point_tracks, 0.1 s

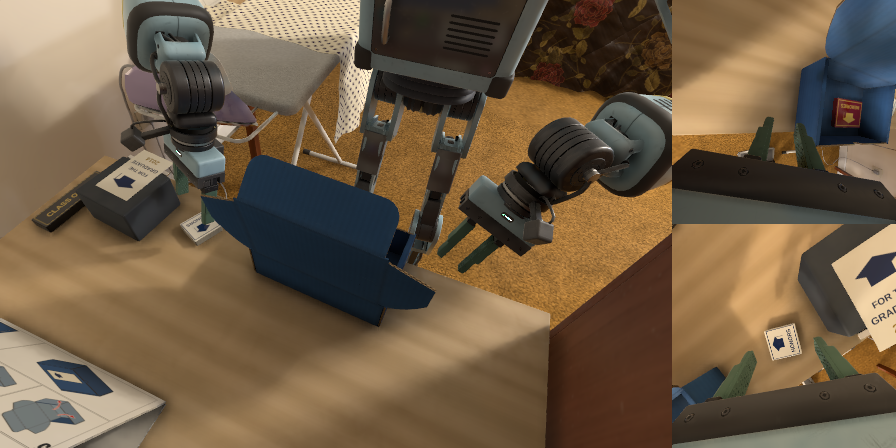R -249 -39 650, -23 73 64, -67 -59 44, 80. L 186 51 577, -50 66 55, -79 -61 2, 30. Base. Camera 565, 4 -63 -78
0: (192.6, 141.1, 0.574)
1: (208.5, 217.4, 0.628)
2: (179.9, 185.1, 0.673)
10: (513.1, 202.6, 0.511)
11: (441.4, 246.0, 0.577)
12: (466.7, 265.5, 0.577)
base: (0.000, 0.000, 0.000)

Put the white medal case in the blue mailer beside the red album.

0: (193.4, 140.9, 0.574)
1: (209.2, 217.2, 0.628)
2: (180.3, 185.0, 0.672)
10: (513.4, 202.4, 0.510)
11: (441.7, 245.9, 0.577)
12: (466.9, 265.4, 0.577)
